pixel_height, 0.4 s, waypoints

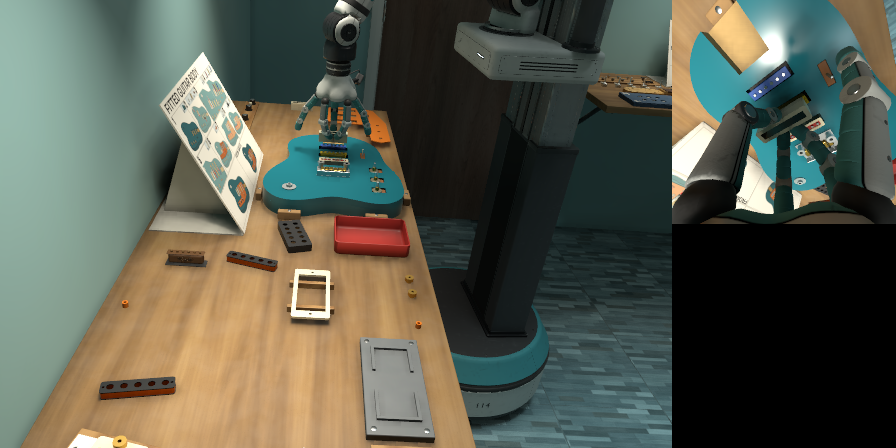R 30 497 1363, 0 100 0, 2 0 -100, 17, tips 0 -18 146, 89 -29 145, 10 13 146, -10 12 147, -89 -29 145. Base. Camera 600, 4 49 87, 100 -7 0

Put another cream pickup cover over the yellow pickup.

R332132101502500499485t500512494i500500500m500492497r501490496l500500500
